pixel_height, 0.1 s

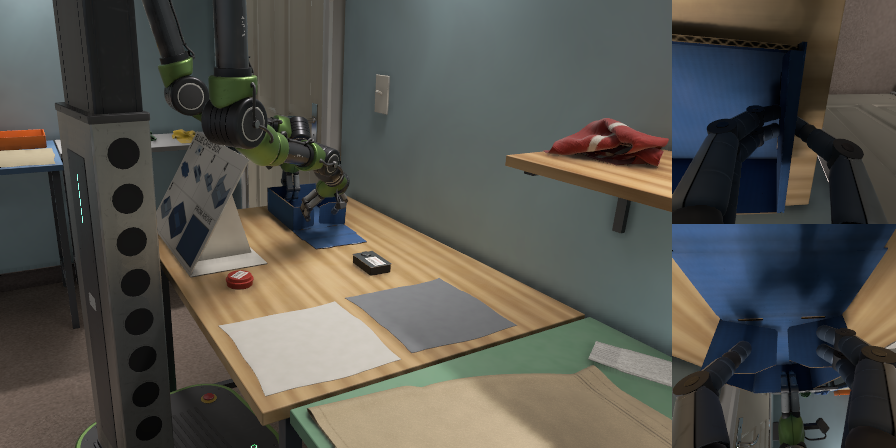R -31 484 1559, -28 83 48, -87 0 -50, 72, tips 0 -46 145, 12 43 146, -12 44 146. L -139 497 1760, -2 100 5, -40 -5 91, 4, tips 0 11 143, 12 -10 145, -12 -9 145. Base. Camera 537, 1 32 95, 100 -3 0

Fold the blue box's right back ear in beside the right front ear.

R319211053501500501505t500497500i500500500m500504500 L288197038500500500497t500479488i500510497m500510497 B500500500
